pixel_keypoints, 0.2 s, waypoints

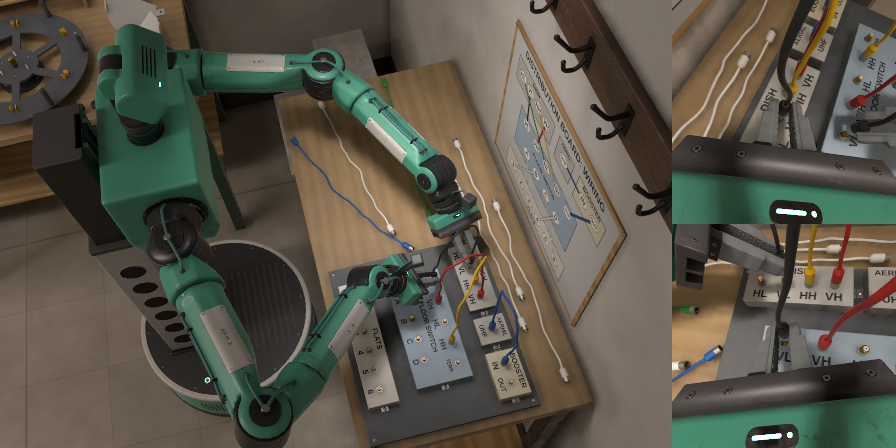R 218 122 1609, 72 0 69, 46 75 -48, 13. L 308 73 1621, 40 89 22, -88 44 -17, 13. Base. Camera 1542, -9 -49 -87

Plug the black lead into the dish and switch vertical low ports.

R558582503590572501594582505 L612479502628550503635545501 B500500500
